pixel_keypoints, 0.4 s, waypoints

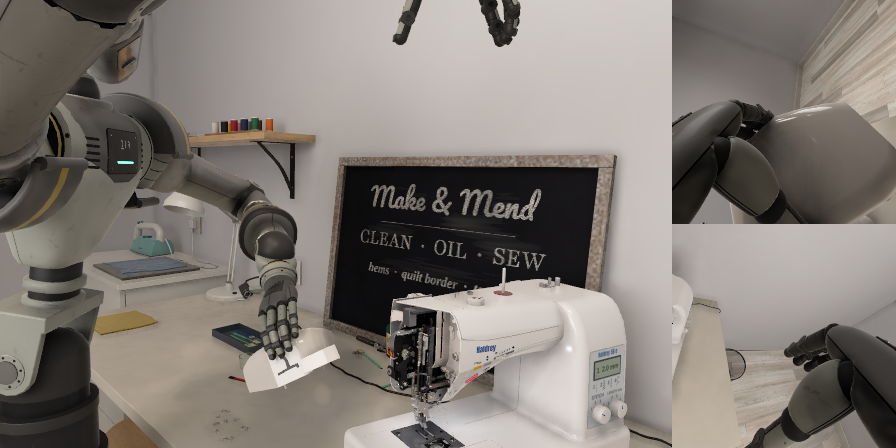R 114 -187 489, -1 99 11, 100 2 -4, 81, tips 13 -10 103, 18 89 104, 3 90 105, -11 90 102, -24 88 86. L -76 199 778, 38 90 -21, 21 14 97, 81, tips 13 20 98, 18 -98 100, 4 -97 101, -10 -96 98, -24 -89 85. Camera 472, 2 -99 -11

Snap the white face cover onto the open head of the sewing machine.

R619090501 L408595437460684450447700440t498492503i500509504m500508502r500504502l500501501
